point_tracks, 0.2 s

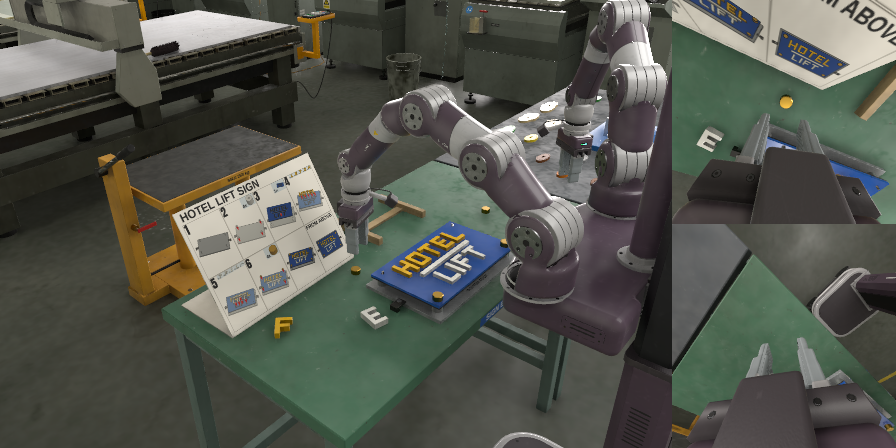R 639 -137 1651, 5 87 49, 19 48 -86, 38. L 53 50 1495, 4 87 48, 48 -44 76, 41. Base. Camera 871, -4 -87 -49
0: (574.3, 132.1, 1.592)
1: (562.3, 169.0, 1.676)
2: (573.2, 177.6, 1.626)
10: (355.2, 200.1, 1.437)
11: (361.8, 237.5, 1.518)
12: (350.9, 249.0, 1.472)
base: (0.000, 0.000, 0.000)

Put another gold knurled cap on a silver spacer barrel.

0: (574.0, 132.1, 1.592)
1: (562.1, 169.0, 1.676)
2: (572.9, 177.6, 1.627)
10: (354.3, 205.0, 1.446)
11: (361.0, 241.9, 1.527)
12: (350.1, 253.4, 1.481)
